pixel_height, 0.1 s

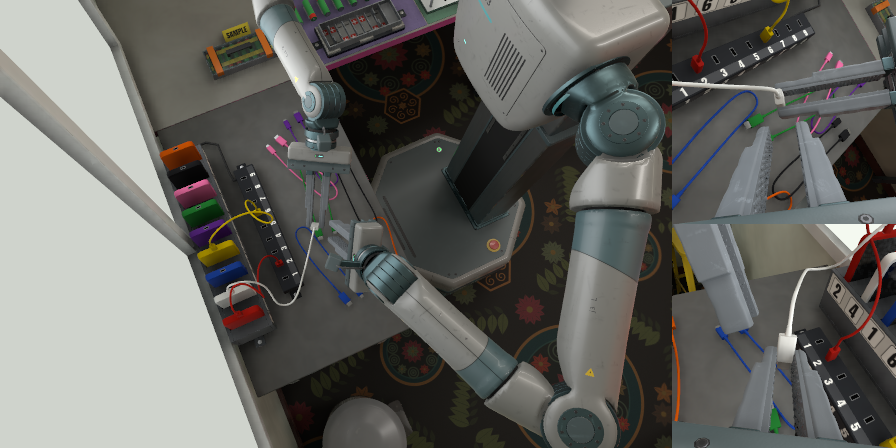R -45 1085 338, -8 63 -77, -99 0 10, 16. L -1 1054 303, -37 76 54, 8 -55 83, 25. Base. Camera 1226, 0 96 29, 100 0 0

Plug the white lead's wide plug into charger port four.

R315220142500500500484 L335231170500500500500 B500500500
